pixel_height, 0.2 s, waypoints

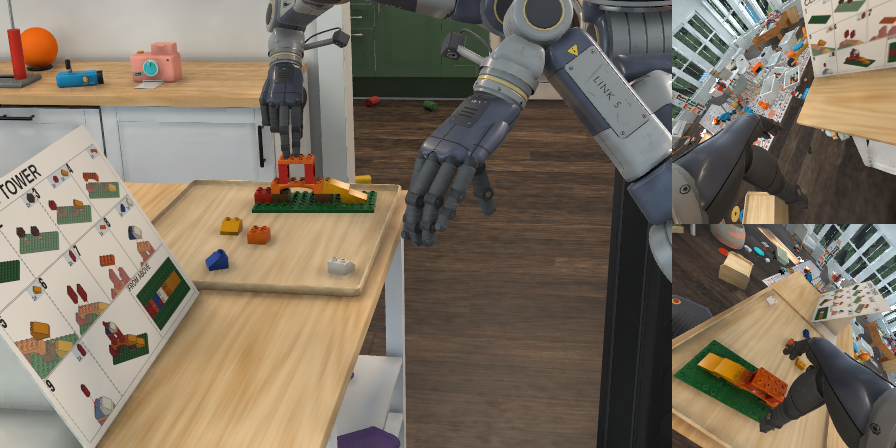R -93 491 1718, 1 100 1, -7 1 -100, 96, tips 16 -11 123, 24 105 124, 6 104 125, -10 40 66, -22 40 59. L 114 385 1020, 0 100 0, 78 1 62, 96, tips 15 12 123, 21 -106 124, 4 -106 125, -13 -107 122, -28 -104 102. Base. Camera 617, -1 36 93, 100 4 0

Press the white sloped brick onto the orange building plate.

R294139129500499500500t499505500i500495501m500496500r500500500l500500500 L450217232
